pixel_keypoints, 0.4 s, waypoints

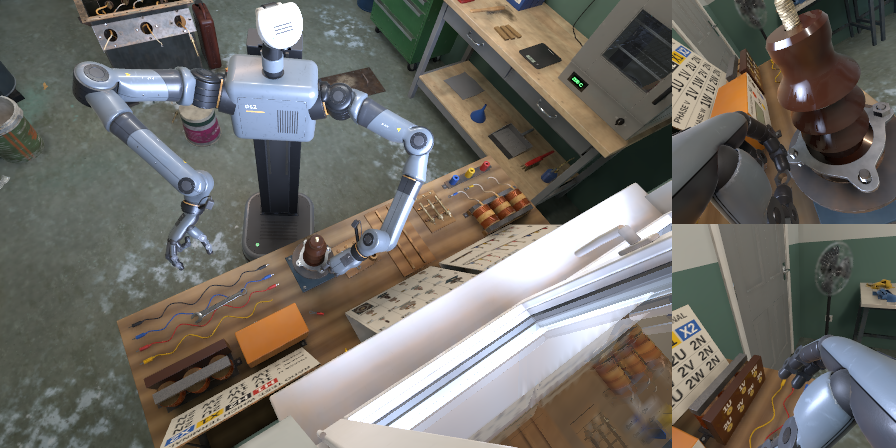R -419 98 1048, 26 85 46, -83 44 -34, 72, tips 17 2 124, 28 91 125, 6 91 124, -13 40 66. L -8 155 1293, -21 34 91, 81 -47 36, 4, tips 17 -31 107, 25 -59 109, 6 -45 64, -14 -42 57. Base. Camera 1344, 12 -46 -88

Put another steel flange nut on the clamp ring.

R340497500374536502341560499t500500500i500500500m500500500r500500500 L492555486486566485484569488t501494498i499506497m500500500r500500500 B500500500
